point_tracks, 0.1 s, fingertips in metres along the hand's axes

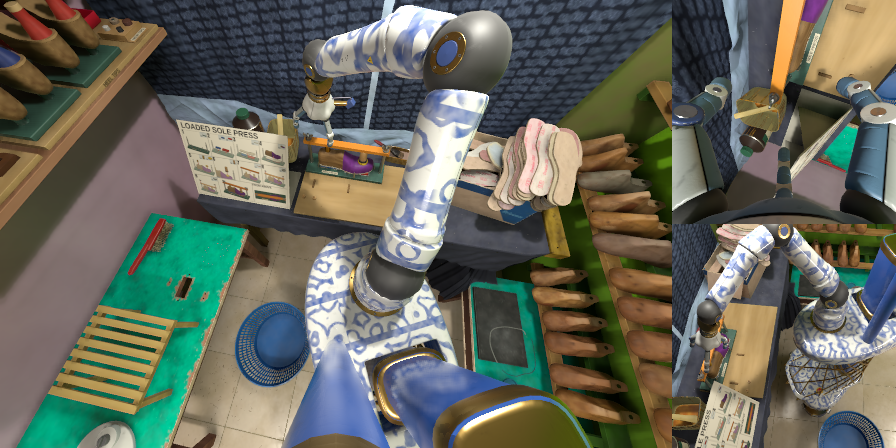R -57 -326 740, -8 13 99, -48 86 -15, 126, tips 0 -71 147, 62 36 147, -62 36 147. Base. Head -15 66. Camera 1570, 0 -41 -91
0: (317.9, 100.1, 0.621)
1: (328.4, 107.0, 0.751)
2: (306.6, 142.3, 0.729)
3 thumb: (0.000, -0.071, 0.147)
4 index: (0.062, 0.036, 0.147)
5 middle: (-0.062, 0.036, 0.147)
base: (0.000, 0.000, 0.000)
head: (-0.261, 1.153)

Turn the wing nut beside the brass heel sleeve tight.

0: (326.0, 104.2, 0.596)
1: (332.7, 102.3, 0.721)
2: (313.6, 147.8, 0.710)
3 thumb: (0.000, -0.081, 0.147)
4 index: (0.071, 0.041, 0.147)
5 middle: (-0.071, 0.041, 0.147)
head: (-0.261, 1.151)
